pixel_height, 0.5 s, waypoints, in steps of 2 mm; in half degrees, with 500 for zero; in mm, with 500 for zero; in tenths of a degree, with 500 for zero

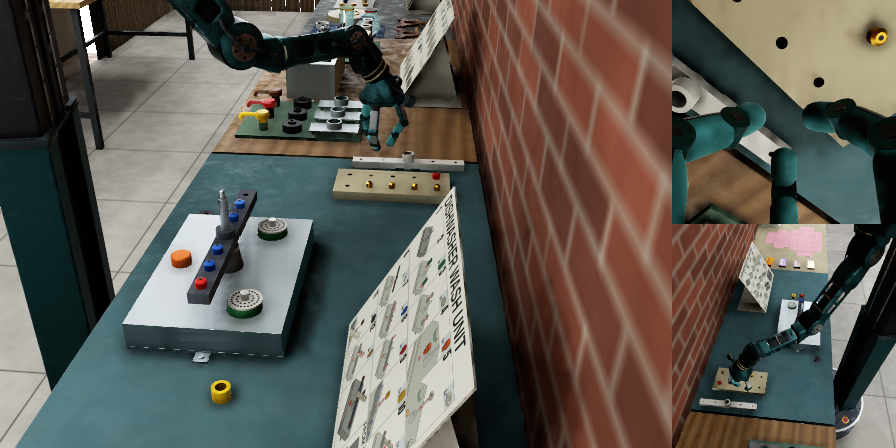R 99 609 1480, 0 100 0, -99 0 -16, 30, tips 0 -23 153, 20 12 153, -20 12 152. Base. Camera 1504, 0 49 87, 100 0 0

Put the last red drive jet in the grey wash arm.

R381142445500500501500t500500500i500500500m500500500 B597496453
